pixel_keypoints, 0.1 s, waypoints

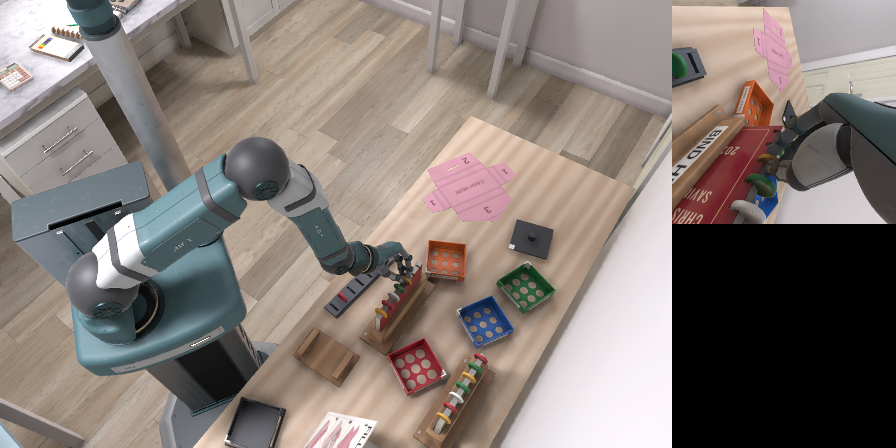R 161 126 1265, 51 68 52, 56 -73 39, 1, tips 15 39 124, 24 55 125, 5 54 125. Base. Camera 1285, -7 -55 -83

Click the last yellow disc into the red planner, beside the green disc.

R542527500562583499568569501t500497500i500503500m500503500 B500500500
